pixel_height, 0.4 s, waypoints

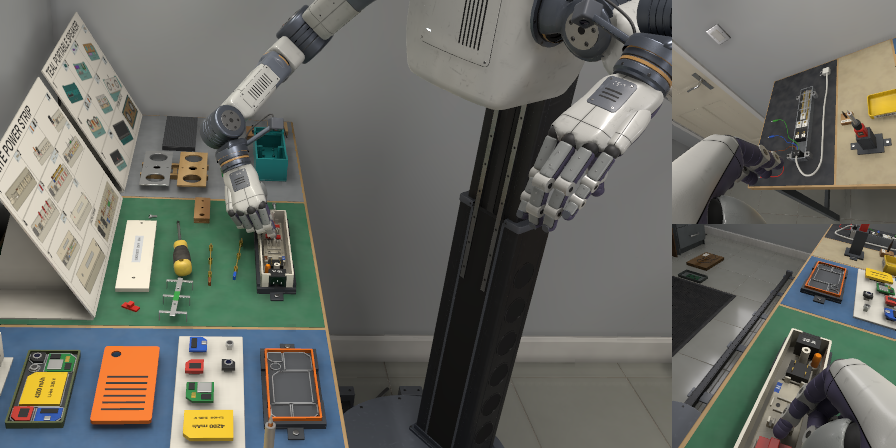R -48 805 1376, 44 90 7, 12 2 -99, 5, tips 15 32 124, 16 59 124, 6 44 67, -10 41 60, -22 40 54. L 284 380 771, 0 100 0, 78 0 62, 96, tips 15 12 123, 21 -106 124, 4 -106 125, -13 -107 122, -28 -104 102. Base. Camera 846, 5 49 87, 100 -10 0

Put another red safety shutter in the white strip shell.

R268221059500500500502t500500500i500504501m500500500r500500500l500500500 L564197466 B500500500
